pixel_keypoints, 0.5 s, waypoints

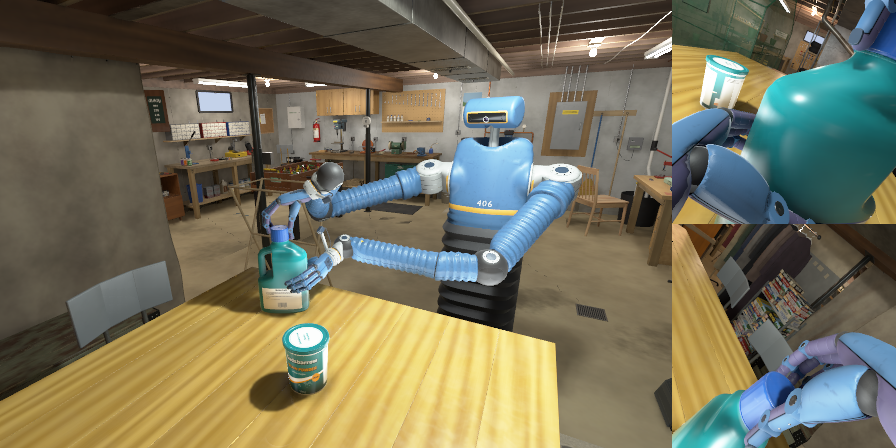R -172 25 1092, -29 92 25, -95 -25 -20, 57, tips 16 9 145, 23 82 143, 5 81 143, -11 73 138. L -154 180 1144, -91 41 -1, -12 -24 96, 85, tips 14 5 144, 23 -96 143, 6 -94 142, -10 -94 138. Camera 1589, -3 -95 -30

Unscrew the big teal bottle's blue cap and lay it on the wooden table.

R454456506455513504436507499t503539499i497467491m500482495r500502500 L486556501454571496453586509t503460498i498528498m500515498r500508500
